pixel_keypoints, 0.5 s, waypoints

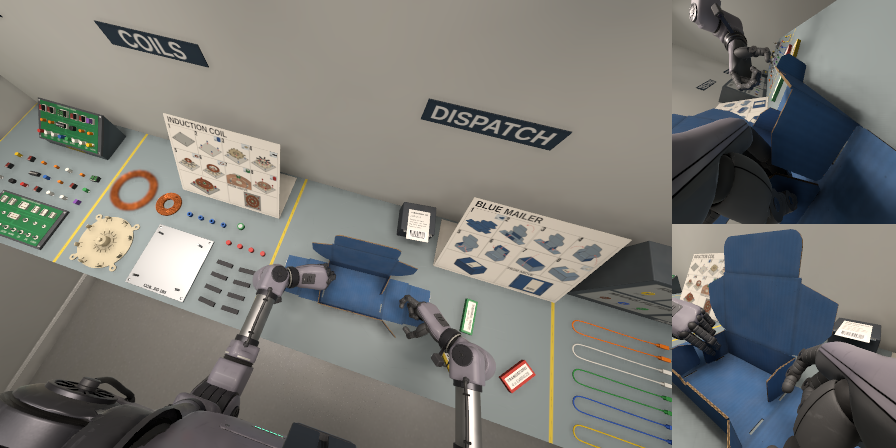R 205 284 790, -57 28 77, -6 -95 30, 33, tips 15 13 114, 24 77 110, 5 44 74, -11 40 66, -27 37 60. L -35 173 890, 34 -11 93, -93 -20 32, 0, tips 15 -42 123, 21 -53 125, 5 -55 124, -12 -43 56, -28 -40 51. Base. Camera 1788, 0 -36 -93

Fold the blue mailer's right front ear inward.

R593660462565653498563632480t501503495i500499500m500499500r500500500l500500499 L474591506486573506492575506t508473487i499517492m500516491r500501500l500501501 B500500500
